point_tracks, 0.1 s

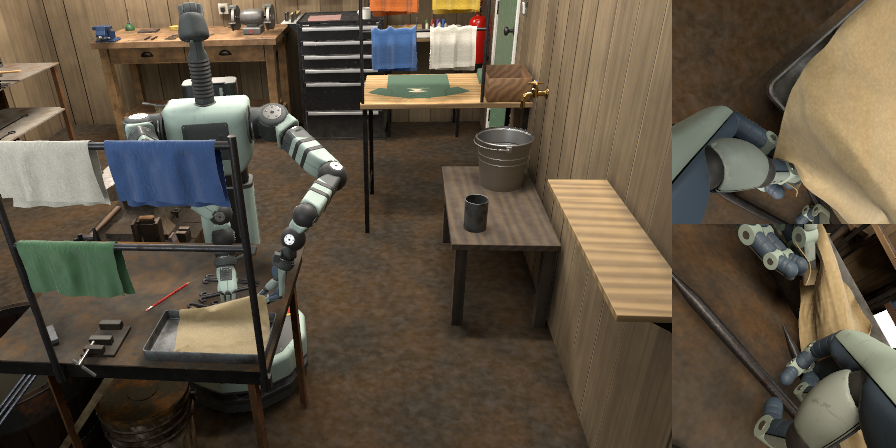R -299 237 1706, 3 87 49, 13 48 -87, 7, tips 14 25 90, 15 53 92, 5 36 62, -8 34 54. L -223 211 1626, -87 49 3, -48 -84 -24, 0, tips 12 -39 105, 19 -44 106, 3 -38 104, -11 -38 102. Base. Camera 1724, -4 -88 -47
0: (228.0, 269.9, 1.648)
1: (233.1, 301.3, 1.718)
2: (232.9, 306.9, 1.695)
3: (0.014, 0.025, 0.090)
4: (0.015, 0.053, 0.092)
5: (0.005, 0.036, 0.062)
6: (-0.008, 0.034, 0.054)
10: (292.4, 277.6, 1.622)
11: (253.2, 295.7, 1.623)
12: (256.9, 301.5, 1.628)
13: (0.012, -0.039, 0.105)
14: (0.019, -0.044, 0.106)
15: (0.003, -0.038, 0.104)
16: (-0.011, -0.038, 0.102)
base: (0.000, 0.000, 0.000)

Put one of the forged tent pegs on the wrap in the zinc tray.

0: (229.1, 270.4, 1.649)
1: (234.1, 301.7, 1.719)
2: (234.0, 307.3, 1.695)
3: (0.015, 0.025, 0.090)
4: (0.014, 0.054, 0.092)
6: (-0.008, 0.034, 0.055)
10: (292.4, 277.6, 1.622)
11: (253.2, 295.7, 1.623)
12: (256.9, 301.6, 1.628)
13: (0.017, -0.071, 0.088)
14: (0.015, -0.021, 0.095)
15: (0.004, -0.031, 0.100)
